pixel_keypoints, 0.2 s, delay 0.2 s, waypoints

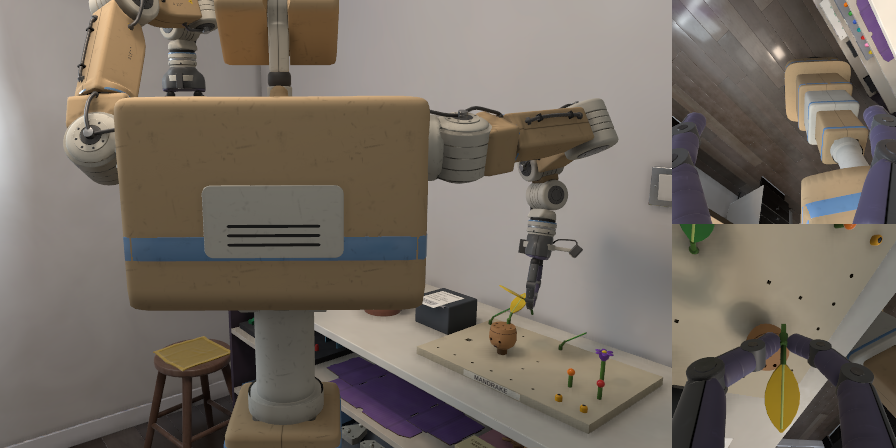R 424 170 1223, -14 99 0, -44 -6 -90, 4, tips 0 -11 145, 0 10 146. L -333 -197 1256, 0 98 20, 100 0 0, 126, tips 0 75 146, 0 -74 147. Base. Camera 565, -1 -98 -20

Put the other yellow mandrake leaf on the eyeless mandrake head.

R688529505674607503679610507t500504498i500493497 L348285500383367500319367500 B500500500
